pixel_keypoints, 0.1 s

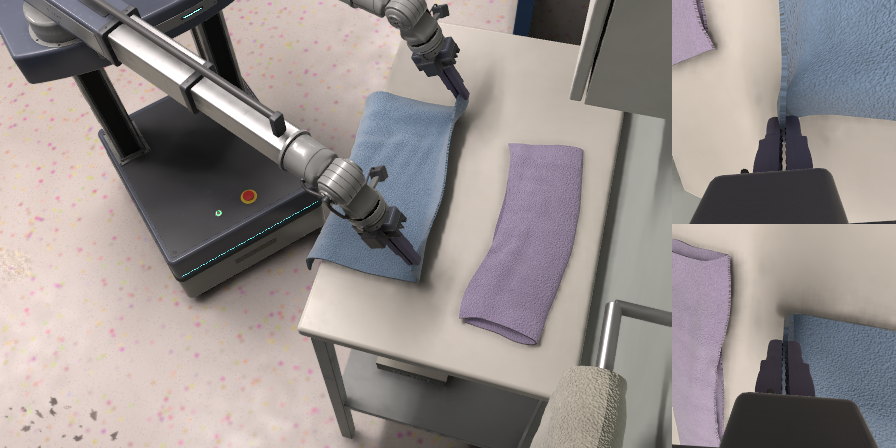R 137 62 1391, 54 54 64, -79 5 62, 3. L 255 -265 1567, 53 55 65, -79 5 61, 3. Camera 2105, -9 -50 -86

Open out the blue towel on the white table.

R540497500577550501570550499 L597244500619306499627304501
